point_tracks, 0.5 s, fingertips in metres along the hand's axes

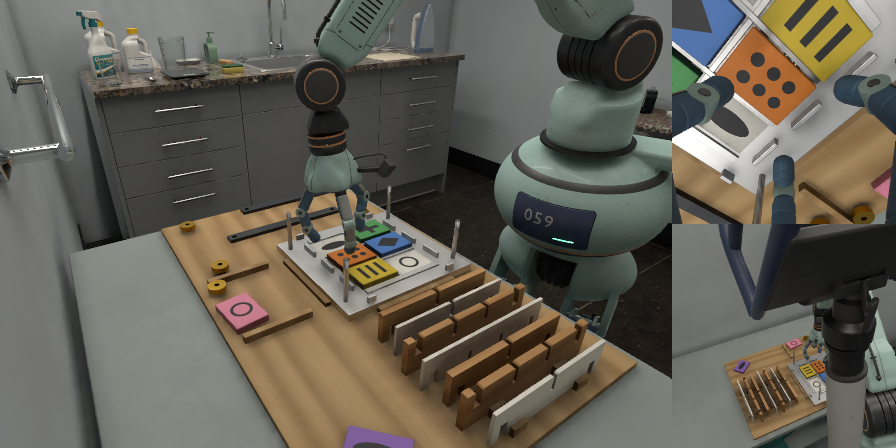R 9 18 750, 14 90 42, -69 39 -61, 76, tips 0 -46 146, 40 23 147, -40 23 147. Base. Camera 446, -1 -89 -46
0: (330.4, 166.9, 0.700)
1: (358.6, 222.5, 0.780)
2: (320.2, 245.1, 0.721)
3 thumb: (0.000, -0.046, 0.146)
4 index: (0.040, 0.023, 0.147)
5 middle: (-0.040, 0.023, 0.147)
base: (0.000, 0.000, 0.000)

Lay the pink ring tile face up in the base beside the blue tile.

0: (279.9, 179.1, 0.634)
1: (293.0, 233.3, 0.734)
2: (286.4, 266.4, 0.650)
5 middle: (-0.041, 0.023, 0.147)
